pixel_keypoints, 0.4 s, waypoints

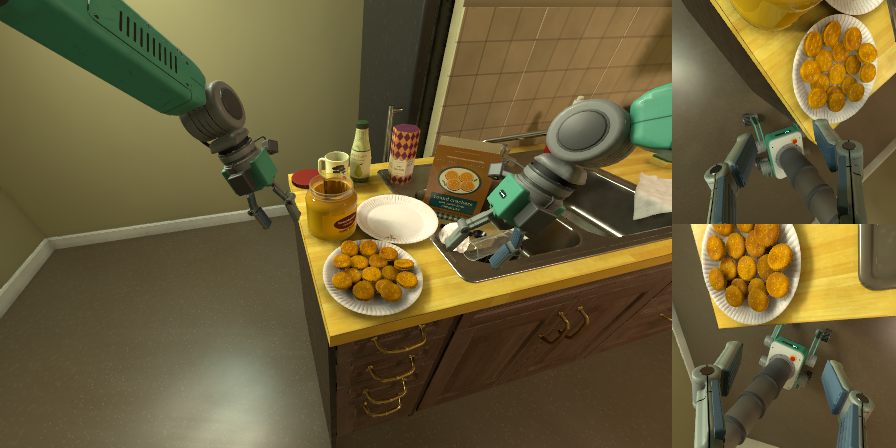R 232 48 464, -37 72 59, 92 37 13, 76. L -111 -11 547, 37 75 55, 92 -22 -32, 56. Base. Camera 489, 0 -79 -62

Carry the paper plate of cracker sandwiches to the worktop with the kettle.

R669496781606532709617549713 L416489611470528573459543561 B500500500
